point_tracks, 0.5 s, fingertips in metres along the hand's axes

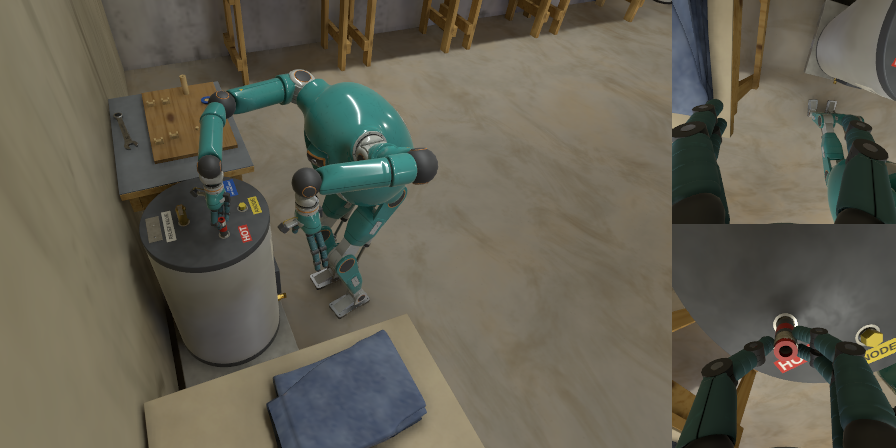R -385 -8 1552, -3 69 72, 15 -71 69, 20, tips 0 -19 146, 12 17 147, -12 19 147. L -77 62 1275, -3 69 73, -52 -63 57, 126, tips 0 75 145, 12 -74 147, -12 -74 147. Base. Camera 2001, 3 -69 -73
0: (214.6, 194.2, 1.465)
1: (218.2, 224.8, 1.538)
2: (222.0, 216.3, 1.565)
3 thumb: (0.000, -0.019, 0.146)
4 index: (0.012, 0.017, 0.147)
5 middle: (-0.012, 0.019, 0.147)
10: (306.3, 215.1, 1.188)
11: (294.3, 228.6, 1.317)
12: (320.2, 263.7, 1.233)
13 thumb: (0.000, 0.075, 0.145)
14 index: (0.012, -0.074, 0.147)
15 middle: (-0.012, -0.074, 0.147)
base: (0.000, 0.000, 0.000)

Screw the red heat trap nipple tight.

0: (214.5, 194.1, 1.466)
1: (217.4, 221.9, 1.548)
2: (222.5, 218.9, 1.558)
3 thumb: (0.000, 0.011, 0.129)
4 index: (0.012, -0.004, 0.137)
5 middle: (-0.012, -0.005, 0.136)
10: (306.2, 215.0, 1.188)
11: (294.2, 228.6, 1.317)
12: (320.1, 263.6, 1.233)
